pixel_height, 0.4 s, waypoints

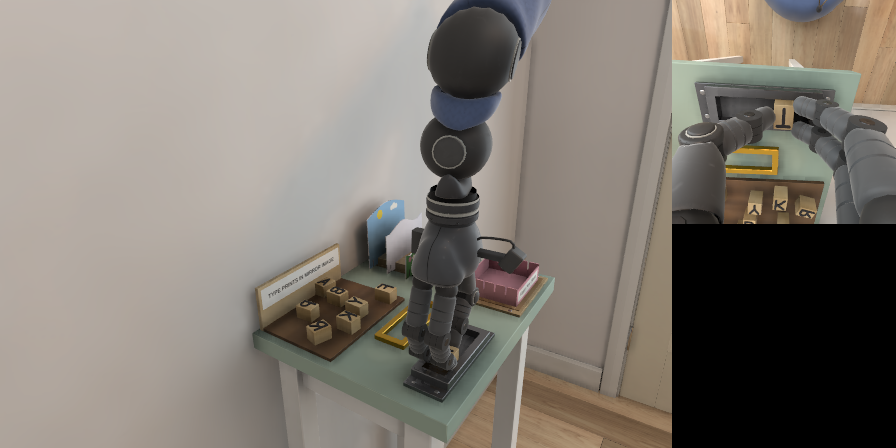R 122 376 522, -1 100 1, -63 0 -78, 18, tips 0 -21 176, 15 19 177, -15 19 178. Camera 409, -2 36 93, 100 5 0

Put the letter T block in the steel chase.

R444343033500500500504t500497500i500503500m500503500
